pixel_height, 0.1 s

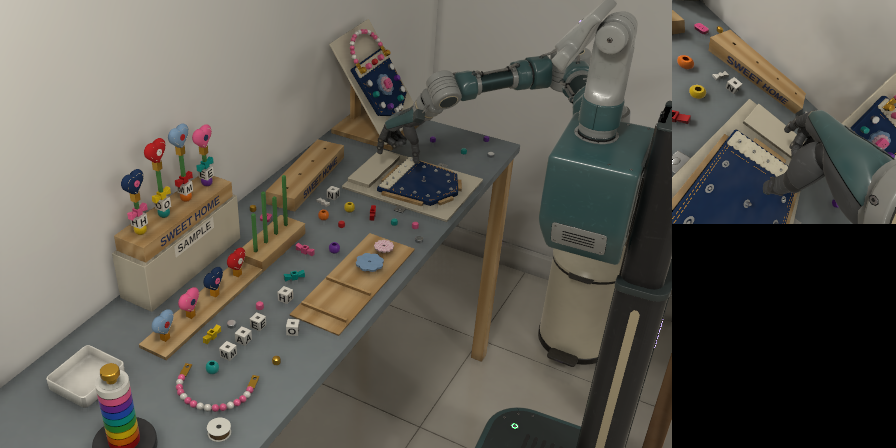R 159 1072 1852, 2 100 1, -88 1 47, 58, tips 15 -2 125, 17 98 126, 5 45 93, -11 45 97, -22 48 96. Base. Camera 1155, 0 57 82, 100 0 0

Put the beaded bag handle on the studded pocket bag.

R398153083500500500513t500490498i498508498m500498485r501495470l501490466
